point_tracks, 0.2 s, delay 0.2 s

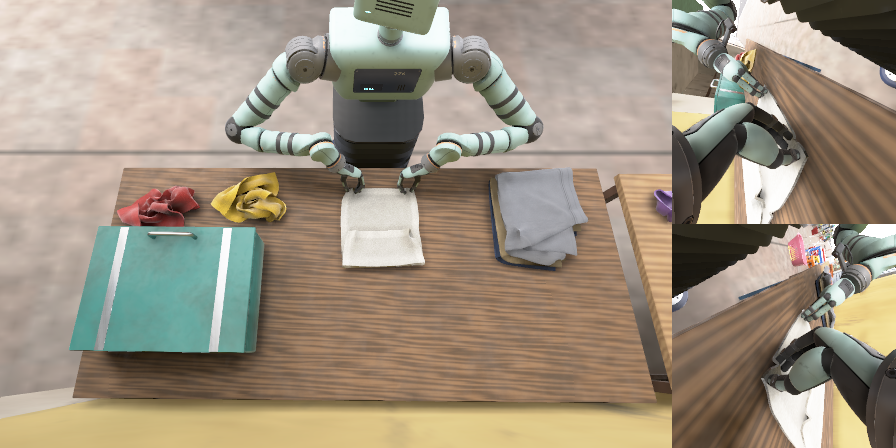R 54 -118 1227, 1 70 71, 100 0 -1, 15, tips 13 25 104, 17 54 106, 4 52 105. L 242 -117 1224, 0 70 72, 100 1 -1, 13, tips 12 -27 105, 17 -55 106, 4 -49 106. Base. Camera 1135, -1 -33 -94
0: (351.8, 159.0, 1.141)
1: (345.8, 188.3, 1.227)
2: (356.3, 188.2, 1.226)
3: (0.013, 0.025, 0.104)
4: (0.017, 0.054, 0.106)
5: (0.004, 0.052, 0.105)
10: (412.0, 159.3, 1.138)
11: (411.4, 188.5, 1.224)
12: (401.8, 188.4, 1.224)
13: (0.012, -0.027, 0.105)
14: (0.017, -0.055, 0.106)
15: (0.004, -0.049, 0.106)
base: (0.000, 0.000, 0.000)

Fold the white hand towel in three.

0: (352.7, 159.9, 1.143)
1: (347.8, 189.1, 1.229)
2: (355.4, 189.1, 1.229)
3: (0.012, 0.032, 0.104)
4: (0.018, 0.056, 0.106)
5: (0.004, 0.044, 0.105)
10: (410.7, 159.8, 1.140)
11: (408.5, 189.0, 1.226)
12: (402.5, 188.9, 1.226)
13: (0.012, -0.036, 0.104)
14: (0.017, -0.054, 0.105)
15: (0.004, -0.041, 0.105)
